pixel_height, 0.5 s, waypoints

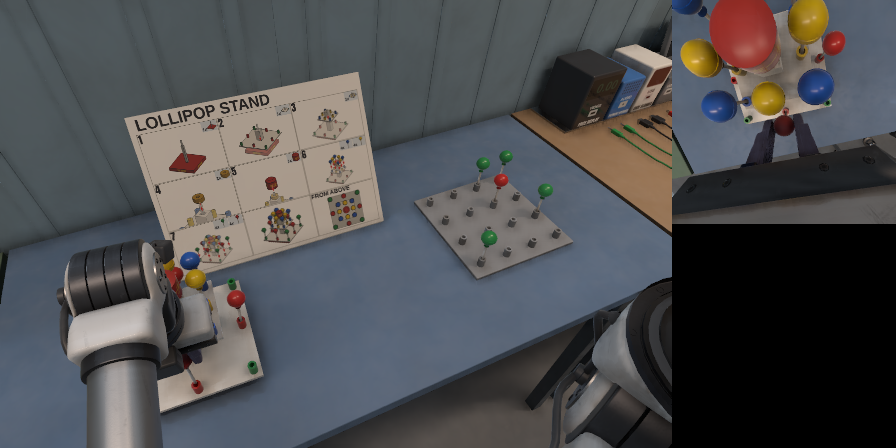R -209 509 254, -8 98 18, 94 2 34, 27. Base. Camera 636, -1 72 70, 100 2 0

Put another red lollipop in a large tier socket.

R182362115500500500497 B500500500
